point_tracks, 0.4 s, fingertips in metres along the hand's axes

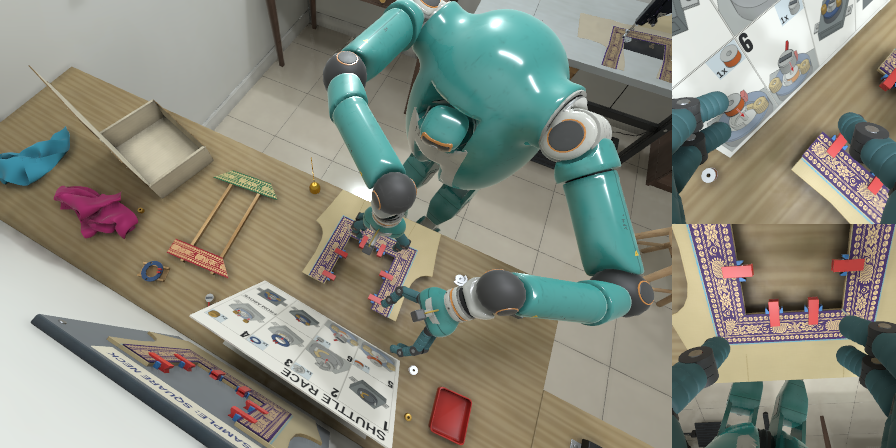R 102 36 731, 2 37 93, -88 -43 19, 75, tips 0 -47 146, 12 45 147, -12 45 147. L 123 215 648, -62 44 65, -21 -89 41, 75, tips 0 47 146, 12 -45 147, -12 -45 147. Base. Camera 858, 0 -41 -91
0: (384.2, 218.6, 0.619)
1: (395.8, 246.5, 0.722)
2: (359.9, 229.3, 0.740)
3 thumb: (0.000, -0.047, 0.146)
4 index: (0.012, 0.045, 0.147)
5 middle: (-0.012, 0.045, 0.147)
10: (440.1, 309.1, 0.571)
11: (386.3, 301.6, 0.667)
12: (399.1, 347.2, 0.629)
13 thumb: (0.000, 0.047, 0.146)
14 index: (0.012, -0.045, 0.147)
15 middle: (-0.012, -0.045, 0.147)
base: (0.000, 0.000, 0.000)

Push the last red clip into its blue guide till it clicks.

done
